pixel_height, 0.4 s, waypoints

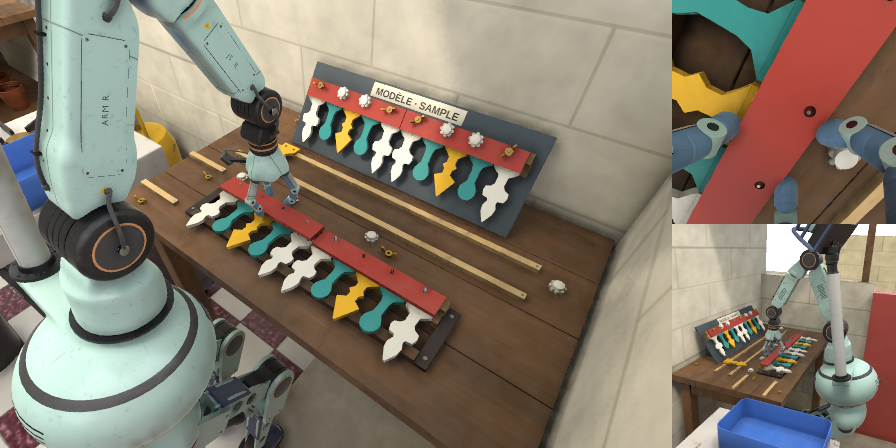R -160 625 690, -1 100 0, 61 0 79, 56, tips 0 -42 147, 28 17 146, -27 17 146. Base. Camera 676, -1 71 70, 100 2 0

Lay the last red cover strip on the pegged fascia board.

R272203042500500500485t500504500i500498500m500497500 B500500500
